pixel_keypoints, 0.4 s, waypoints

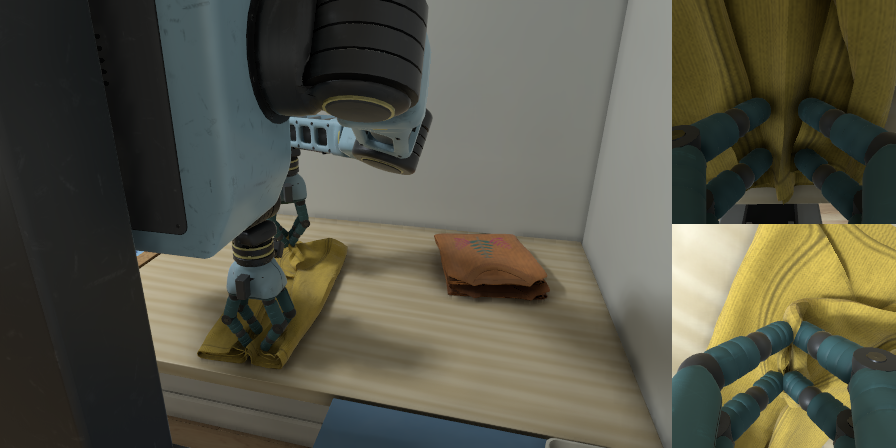R -99 25 992, 1 93 38, 97 -11 22, 0, tips 20 -1 129, 19 11 133, -19 6 132, -19 -7 132. L -117 173 764, 2 92 38, 95 10 -29, 16, tips 19 16 131, 19 -16 131, -19 -15 131, -19 15 131. Base. Camera 465, -2 -93 -38

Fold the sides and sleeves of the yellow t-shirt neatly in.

R448433500446518500456516500t498525482i500455462m500458463r500542463 L418563502432666504417661499t500497499i500507498m500506500r500495498 B500500500
